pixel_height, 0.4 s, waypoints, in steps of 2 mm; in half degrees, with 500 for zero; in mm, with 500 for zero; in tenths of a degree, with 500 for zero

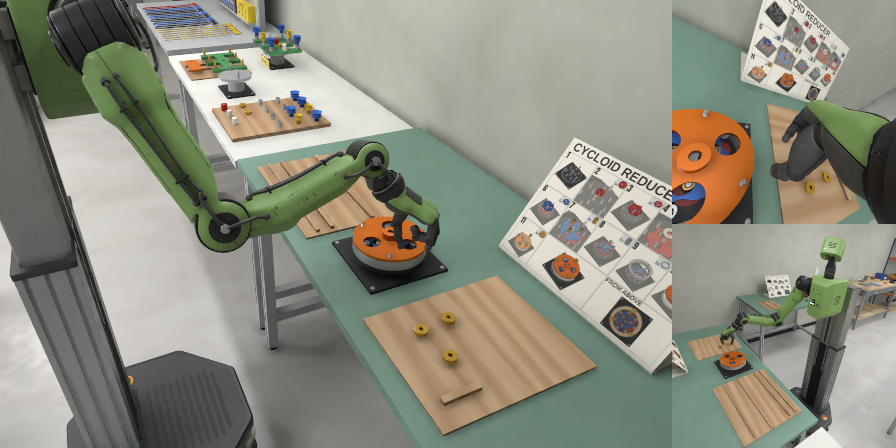R 176 612 830, 3 100 -2, 99 -3 -11, 24, tips 15 20 124, 15 74 125, 6 43 75, -10 40 66. Base. Camera 1570, 1 56 83, 100 -2 0

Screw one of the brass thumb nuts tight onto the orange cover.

R449308447500537503501t500500500i500500500m500500500r500500500
